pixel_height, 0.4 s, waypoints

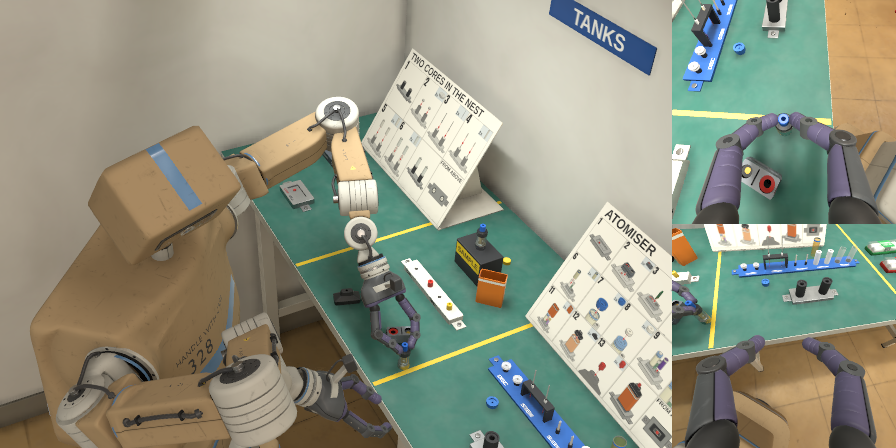R 68 1109 873, 77 62 17, 22 0 -98, 44, tips 0 -31 146, 0 30 147. L 127 1168 1083, 36 72 -60, -86 0 -51, 11, tips 0 14 145, 0 -14 145. Base. Camera 1227, 0 62 78, 100 1 0

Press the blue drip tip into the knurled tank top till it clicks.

R378411118500500500501t500500500i500500500 L403342066500500500504t500502500i500497501 B500500500
